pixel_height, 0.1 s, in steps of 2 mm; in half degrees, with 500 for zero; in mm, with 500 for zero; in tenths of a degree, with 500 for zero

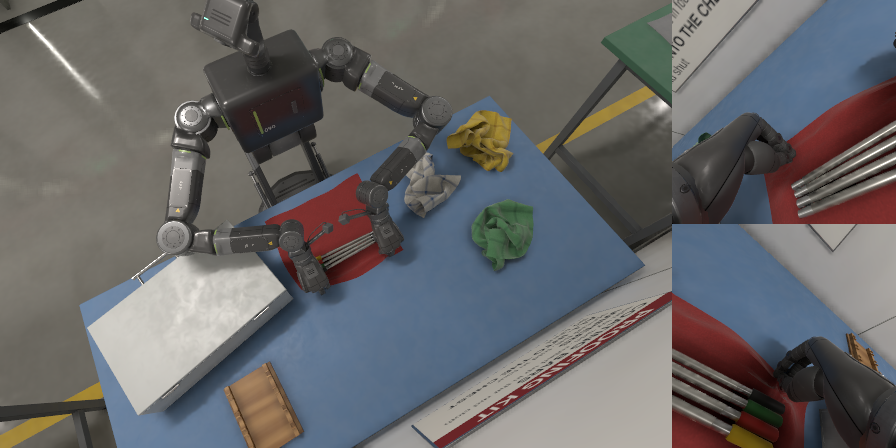R -118 1154 276, 1 100 -2, 47 -2 -88, 0, tips 16 51 120, 24 54 125, 5 45 120, -10 43 56, -22 42 51. L 77 1154 381, 0 100 -1, -47 1 88, 0, tips 15 -45 125, 24 -47 125, 6 -47 125, -10 -40 58, -21 -40 52. Base. Camera 2019, -6 92 38, 100 6 0

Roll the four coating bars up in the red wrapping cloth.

R321282432500500500500t502515492i496487495m500497498r500500500l500500500 L382249432500500500501t503470486i494514494m499514492r499499499l500500500 B500500500
